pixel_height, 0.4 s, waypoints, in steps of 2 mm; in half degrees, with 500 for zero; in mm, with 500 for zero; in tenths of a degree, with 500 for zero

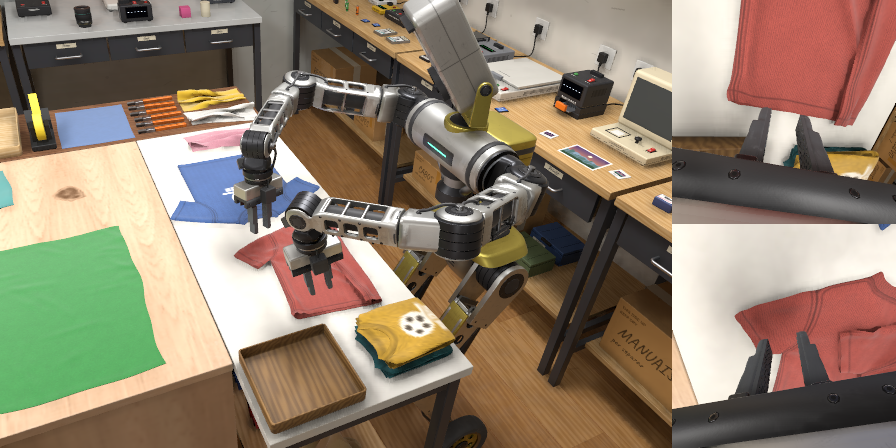R -139 832 1138, 3 99 -11, 70 6 72, 29. L 10 834 932, 17 98 10, 91 -20 36, 29. Base. Camera 1767, 3 58 81, 100 -5 0

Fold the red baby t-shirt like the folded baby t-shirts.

R243238456513552500500 L298291460489504520500 B500500500
